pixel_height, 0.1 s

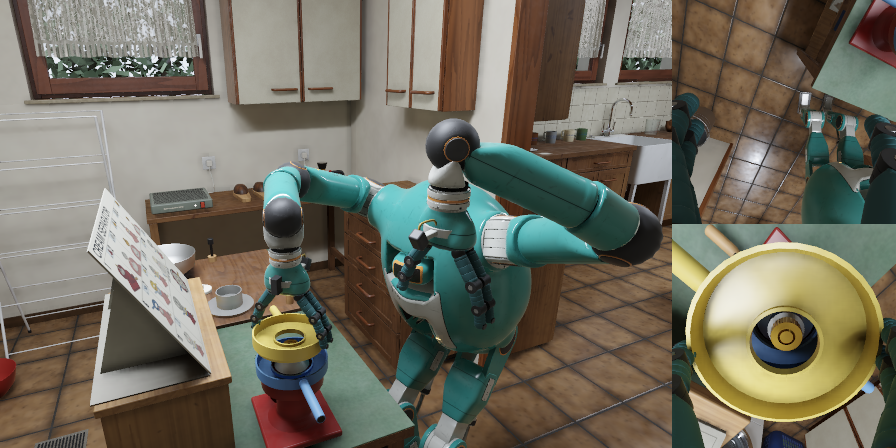R -97 476 759, 0 100 0, 92 -1 -40, 126, tips 0 -78 143, 12 78 144, -12 79 144. L 157 329 614, 0 100 1, -68 -1 74, 126, tips 0 75 145, 12 -74 147, -12 -74 147. Base. Camera 685, 0 32 95, 100 1 0

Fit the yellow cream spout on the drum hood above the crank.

R289339192499500500498t500517506i500487505m500488505 L440297356
